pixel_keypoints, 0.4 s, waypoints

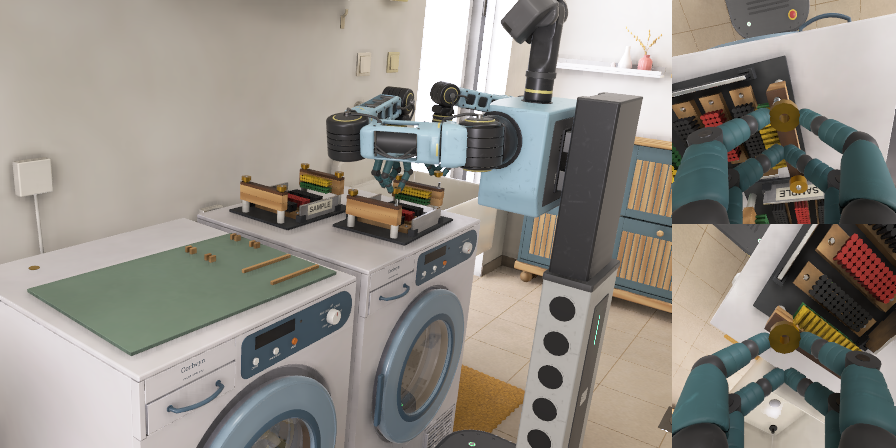R 297 -158 1930, -5 95 31, -100 -4 -5, 20, tips 18 -17 131, 19 19 131, -19 6 127, -19 -6 127. L 143 -100 1720, -5 95 30, -74 17 -65, 20, tips 18 18 130, 19 -18 130, -19 -6 126, -19 6 126. Base. Camera 1420, 6 -95 -30

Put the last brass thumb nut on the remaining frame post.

R605358501604419501596418501t500513495i499476490m500492496r500508496 L558374501551442504557440498t500486495i500522491m500507495r500492496
